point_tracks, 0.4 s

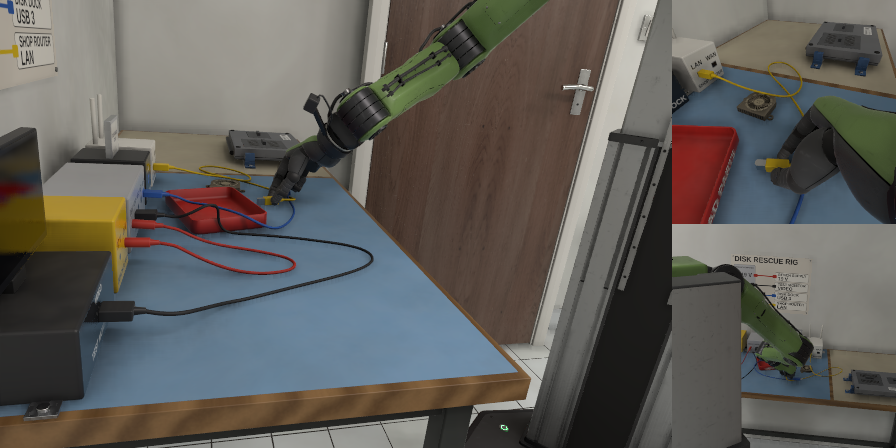R -111 -51 890, -56 83 3, -34 -26 90, 3, tips 15 34 124, 16 60 126, 6 44 75, -10 40 67. Base. Camera 268, 10 -94 -33
0: (310.6, 139.5, 0.886)
1: (275.2, 196.3, 0.879)
2: (272.4, 193.6, 0.900)
3: (0.015, 0.034, 0.124)
4: (0.016, 0.060, 0.126)
5: (0.006, 0.044, 0.075)
6: (-0.010, 0.040, 0.067)
base: (0.000, 0.000, 0.000)

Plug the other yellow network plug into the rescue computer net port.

0: (311.4, 141.0, 0.883)
1: (276.0, 198.0, 0.876)
2: (273.1, 195.3, 0.897)
5: (0.006, 0.043, 0.074)
6: (-0.010, 0.040, 0.066)
